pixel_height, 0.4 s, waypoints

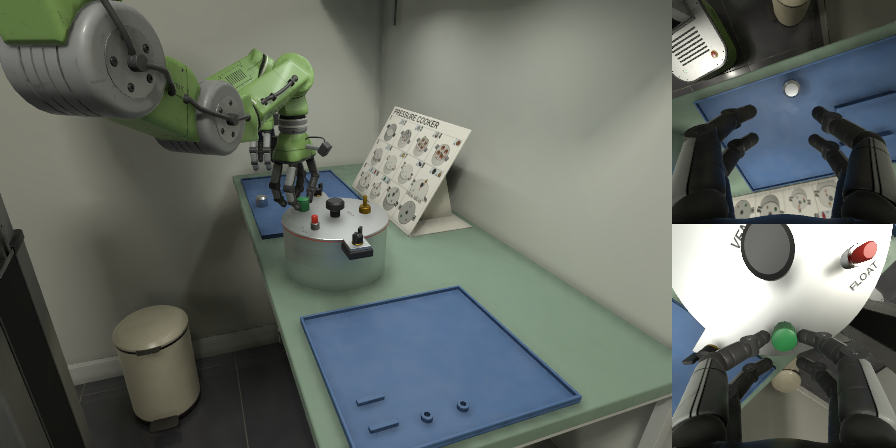R -89 320 853, 0 100 0, -51 0 -86, 29, tips 18 -22 146, 18 23 146, -18 22 147, -18 -22 146. L -207 316 1153, 0 100 0, 1 0 100, 61, tips 19 38 146, 18 -39 147, -18 -39 146, -18 39 146. Base. Camera 465, 0 41 91, 100 1 0

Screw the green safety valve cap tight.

R295199144500501500490t500506500i500494500m500493500r500507500 L264160148t500500500i500500500m500500500r500501500 B500500500
